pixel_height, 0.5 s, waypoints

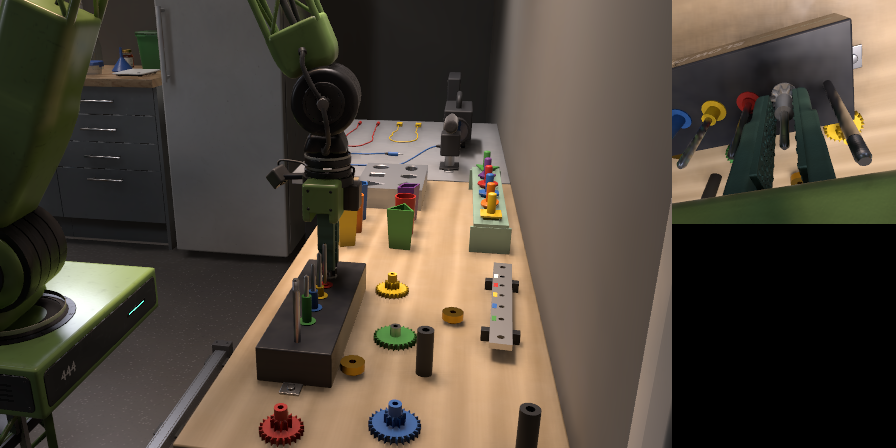R -12 367 849, 0 100 0, 19 0 98, 16. Base. Camera 426, 0 33 94, 100 0 0

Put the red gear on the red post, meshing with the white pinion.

R328253080500500500506 B500500500
